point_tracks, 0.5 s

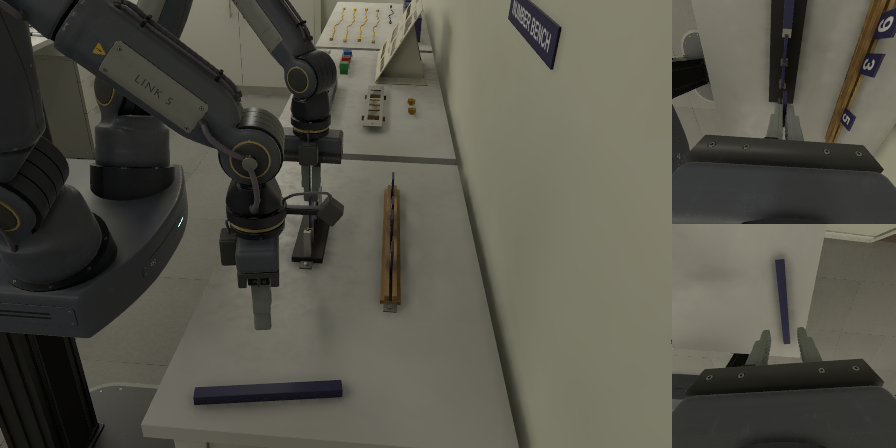R -93 108 746, -1 86 51, 9 51 -86, 38. L -46 -56 1082, -2 86 51, 100 6 -7, 4. Base. Camera 628, 2 -86 -50
0: (256.9, 226.5, 0.685)
1: (262.4, 293.3, 0.771)
2: (261.6, 321.8, 0.721)
10: (310.0, 131.8, 1.022)
11: (316.7, 193.0, 1.082)
12: (304.0, 192.3, 1.083)
base: (0.000, 0.000, 0.000)

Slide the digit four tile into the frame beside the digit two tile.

0: (257.0, 226.5, 0.686)
1: (262.5, 293.3, 0.771)
2: (261.7, 321.8, 0.721)
10: (307.8, 138.7, 1.024)
11: (313.2, 199.4, 1.084)
12: (302.6, 198.8, 1.085)
